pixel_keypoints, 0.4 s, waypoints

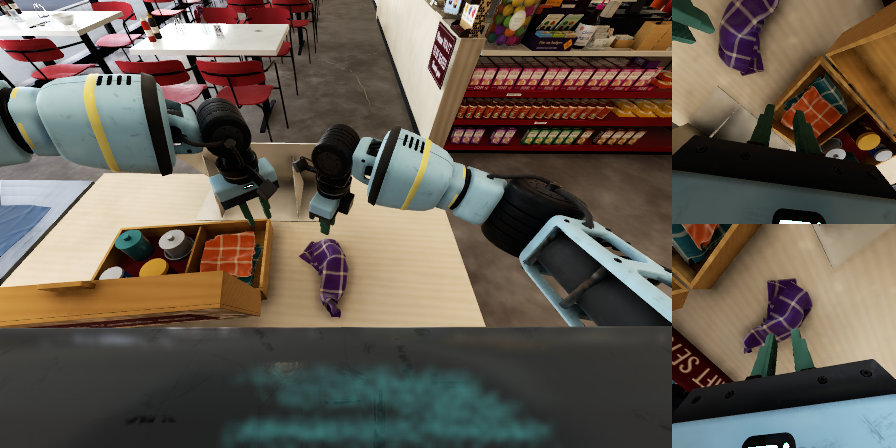R -19 2 584, -10 60 79, 39 -71 59, 21. L -170 -18 542, 2 63 78, -84 43 -33, 27. Base. Head 0 52. Camera 625, 0 -62 -78

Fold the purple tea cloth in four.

R489461595482515589495502576 L395424512401486524422485500 B500500500 E499500
